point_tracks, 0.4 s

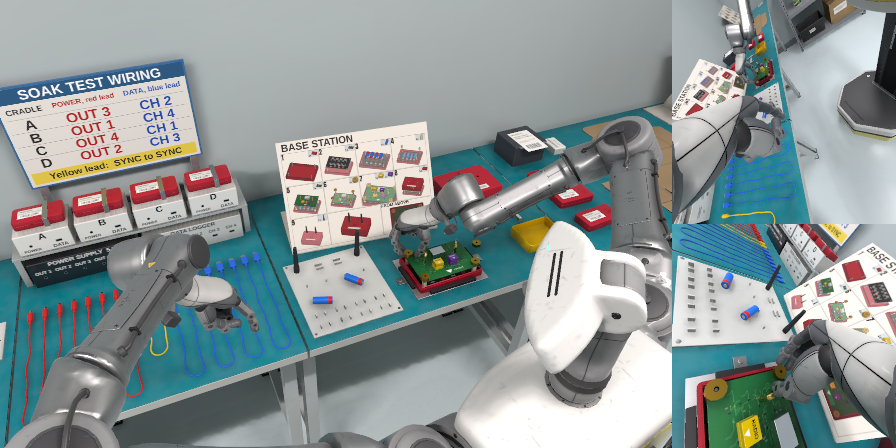R 190 70 1377, 2 76 64, -93 -23 30, 26, tips 15 29 134, 26 72 135, 7 72 135, -11 43 71. L -213 202 954, -11 81 58, -80 28 -53, 0, tips 27 -85 102, 31 -119 131, 6 -44 70, -11 -41 63. Base. Camera 998, -1 -76 -65
0: (411.9, 214.2, 1.300)
1: (417.2, 252.3, 1.370)
2: (400.0, 248.0, 1.384)
3: (0.015, 0.029, 0.134)
4: (0.026, 0.072, 0.135)
5: (0.007, 0.072, 0.135)
6: (-0.011, 0.043, 0.071)
10: (214.5, 286.2, 0.884)
11: (210.9, 337.8, 0.949)
12: (221.1, 333.4, 0.959)
13: (0.027, -0.085, 0.102)
14: (0.031, -0.119, 0.131)
15: (0.006, -0.044, 0.070)
16: (-0.011, -0.041, 0.063)
base: (0.000, 0.000, 0.000)

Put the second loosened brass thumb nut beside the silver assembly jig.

0: (411.7, 214.2, 1.300)
1: (414.1, 255.2, 1.363)
2: (402.4, 245.3, 1.392)
10: (214.1, 286.5, 0.884)
11: (210.5, 338.1, 0.948)
12: (220.8, 333.7, 0.959)
13: (0.027, -0.085, 0.103)
15: (0.006, -0.043, 0.070)
16: (-0.010, -0.040, 0.064)
